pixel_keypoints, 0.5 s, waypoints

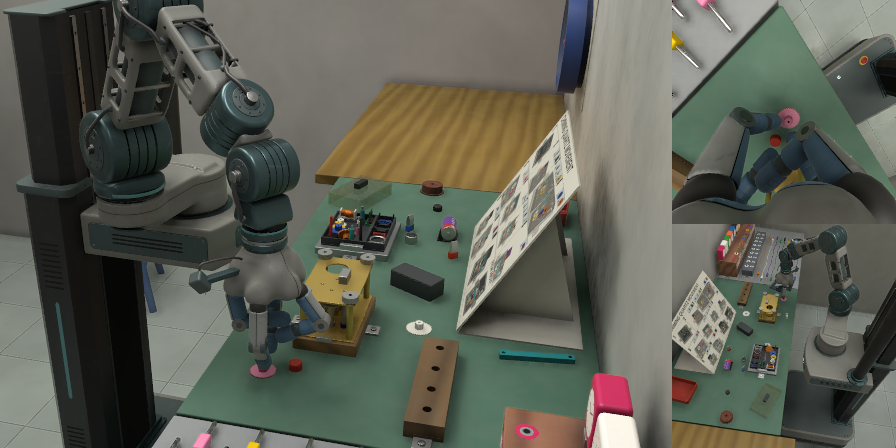R -95 173 1049, -2 92 40, 12 -39 91, 17, tips 0 -18 157, -23 0 98, 0 18 157, -21 0 124. Base. Camera 617, 2 -92 -40

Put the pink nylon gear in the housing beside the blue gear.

R425575505424703503430678507t500498500i500500500m500503500r500500500 B500500500
